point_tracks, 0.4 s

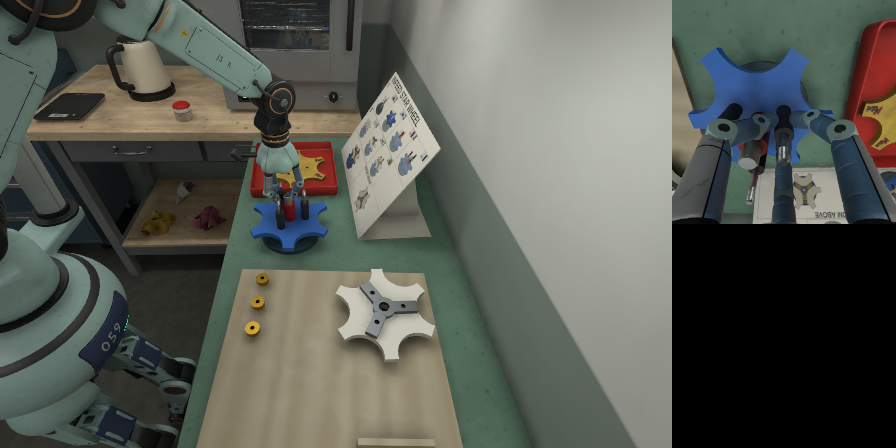R -134 -71 832, -3 72 69, 46 -60 65, 15, tips 0 -15 146, 13 7 147, -14 8 146. Base. Camera 631, 3 -72 -70
0: (276.1, 151.8, 0.749)
1: (276.3, 198.2, 0.821)
2: (284.3, 190.3, 0.844)
3: (0.000, -0.015, 0.146)
4: (0.013, 0.007, 0.147)
5: (-0.014, 0.008, 0.146)
base: (0.000, 0.000, 0.000)

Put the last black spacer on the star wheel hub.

0: (276.2, 154.2, 0.753)
1: (274.5, 202.1, 0.819)
2: (286.4, 190.3, 0.854)
3: (0.000, -0.026, 0.146)
4: (0.023, 0.013, 0.146)
5: (-0.023, 0.013, 0.146)
